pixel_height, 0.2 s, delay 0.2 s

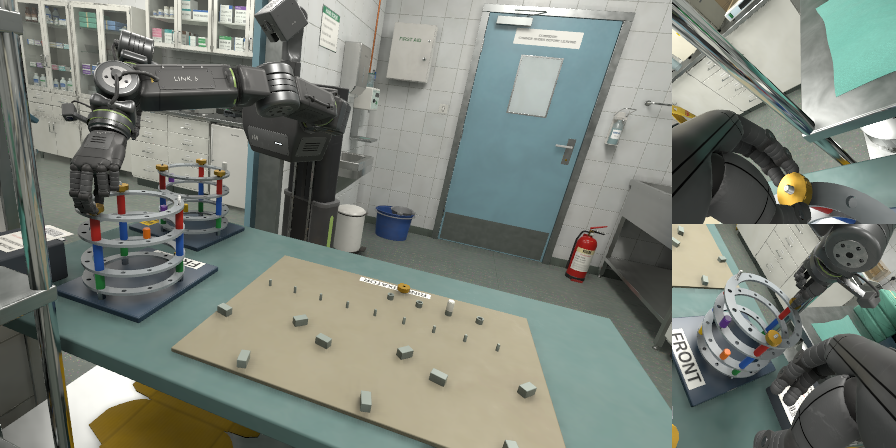R -439 141 860, 0 100 0, 19 0 -98, 30, tips 13 18 105, 20 61 105, 5 61 105, -8 34 55, -18 33 50. L -363 216 578, 0 100 0, -15 0 99, 20, tips 12 -22 104, 19 -54 105, 5 -55 104, -8 -34 54, -18 -33 49. Base. Camera 400, 4 33 94, 99 -13 0

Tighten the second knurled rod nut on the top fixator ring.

R132132259500500500501t500500500i500500500m500500500r500500499l500500500 L092206181500557500483t504469488i498515495m499512495r500500497l501500497 B500500500
